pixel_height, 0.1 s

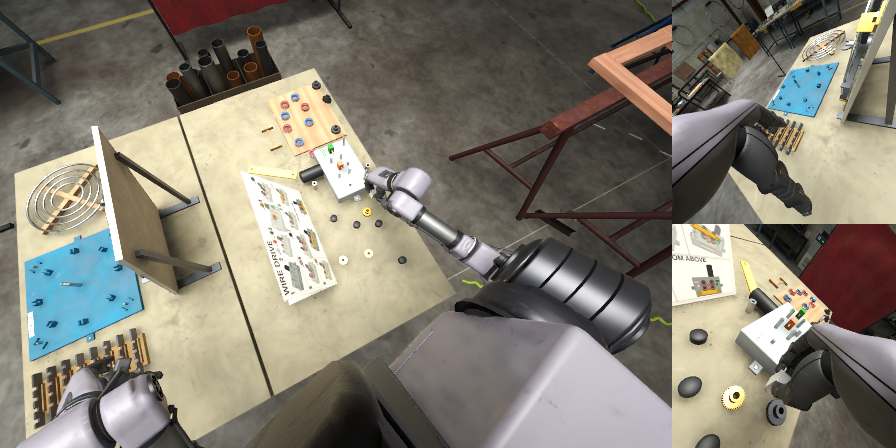R 136 736 367, 0 100 0, -60 0 80, 13, tips 15 32 124, 22 60 125, 5 59 125, -12 43 56, -28 40 51. L -440 555 -147, 0 100 0, 99 0 -17, 96, tips 15 12 123, 26 -105 124, 5 -106 125, -16 -106 122, -40 -102 103. Base. Camera 842, 0 95 32, 100 0 0

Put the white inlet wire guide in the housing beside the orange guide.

R369189110500481500487t504531486i499483493m500483491r500500500l500500500 L129370287500500500500 B500500500
